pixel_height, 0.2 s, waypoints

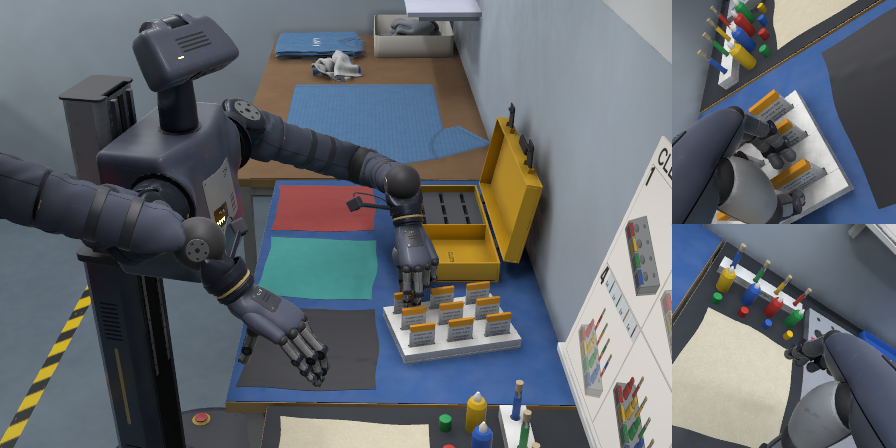R -88 735 924, 0 100 0, 97 0 -25, 96, tips 15 -12 123, 21 106 124, 4 106 125, -13 107 122, -28 104 102. L 128 883 1319, 0 100 0, -20 0 98, 27, tips 15 -26 124, 23 -68 125, 6 -68 125, -10 -40 66, -21 -39 60. Base. Camera 946, -1 48 88, 100 1 0

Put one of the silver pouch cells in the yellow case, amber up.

L406293063500500500487t500493500i500508500m500508500r500500499l501500499 B500500499
